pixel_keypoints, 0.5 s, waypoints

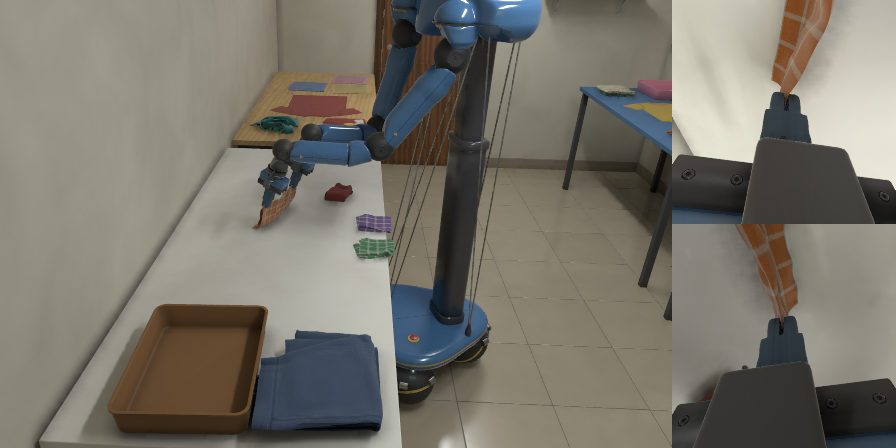R -161 -154 2163, -32 77 56, -84 -50 20, 2. L -246 -74 2005, -32 77 55, 85 50 -20, 2. Base. Camera 950, 2 -89 -45

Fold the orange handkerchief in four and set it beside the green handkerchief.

R481418496469453498466450497 L455445496443483498440479496 B500500500
